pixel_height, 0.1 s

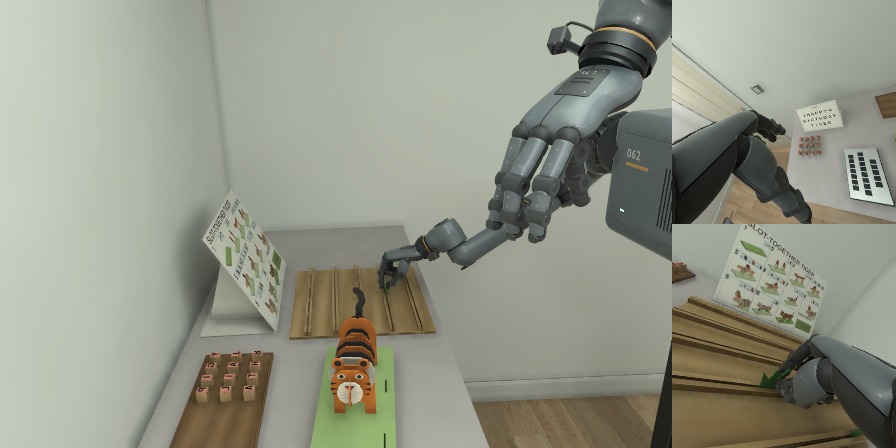R 116 658 1307, -30 95 0, -86 -27 42, 0, tips 19 47 121, 25 61 126, 6 36 73, -13 35 64. L 200 169 493, 0 100 0, 83 0 56, 96, tips 17 13 122, 29 -106 123, 6 -107 125, -18 -107 121. Base. Camera 701, -2 34 94, 100 4 0

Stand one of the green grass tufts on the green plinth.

R387284043500500500501t501506498i500495499m500500500r500500500 L544206532 B500500500
